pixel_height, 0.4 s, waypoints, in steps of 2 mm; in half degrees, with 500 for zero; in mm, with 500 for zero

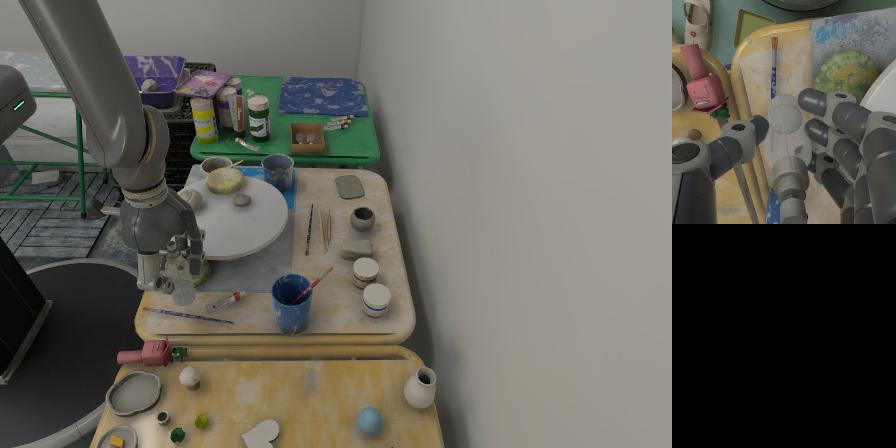R -258 569 470, 0 100 0, 14 0 99, 32, tips 0 -26 176, 30 20 176, 0 29 179, -30 21 177. Camera 1254, 4 68 73, 100 -6 0

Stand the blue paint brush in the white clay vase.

R210279343500500500485t500508498i500500500m500488497r500498499
